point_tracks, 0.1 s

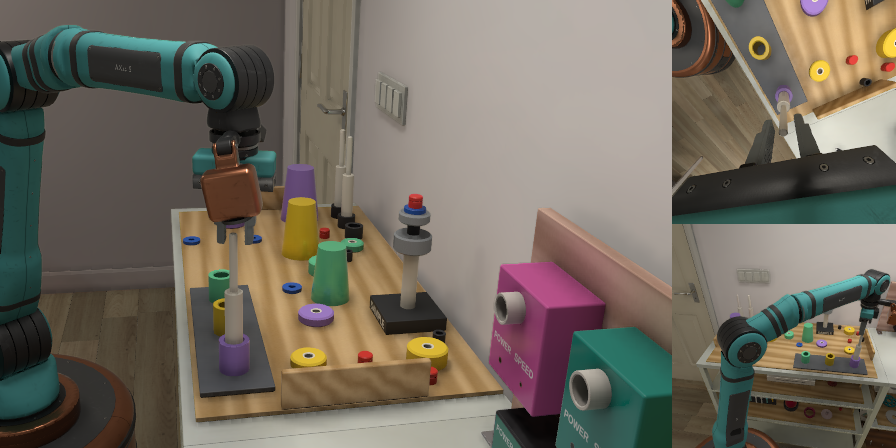R -145 15 1086, -4 94 33, 100 4 0, 28. Base. Camera 1436, 4 -94 -33
0: (234.0, 152.4, 1.046)
1: (217.7, 232.8, 1.086)
2: (251.2, 234.2, 1.086)
base: (0.000, 0.000, 0.000)

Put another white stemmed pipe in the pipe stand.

0: (246.6, 125.4, 1.086)
1: (230.9, 204.0, 1.125)
2: (263.3, 205.1, 1.126)
